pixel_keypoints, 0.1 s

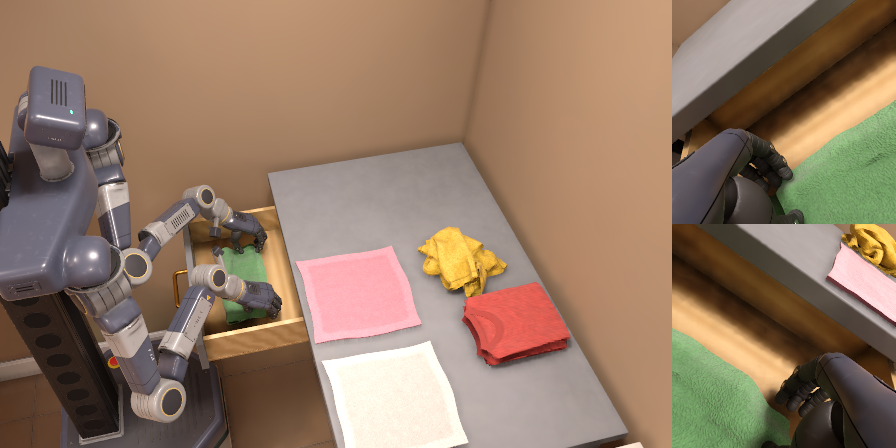R -202 224 1802, -3 60 80, 97 -17 16, 38, tips 15 17 124, 21 70 125, 4 71 125, -13 71 122, -28 73 109. L -252 72 1946, 1 72 69, -97 17 -16, 31, tips 15 -24 124, 21 -70 125, 4 -70 125, -13 -71 121, -28 -73 109. Base. Camera 2180, 0 -68 -73

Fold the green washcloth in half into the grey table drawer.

R421587500413626500436619501t500496500i500505500m500504500r500504500l500504500 L409491500403538500423533500t500505500i500495500m500496500r500496500l500496500
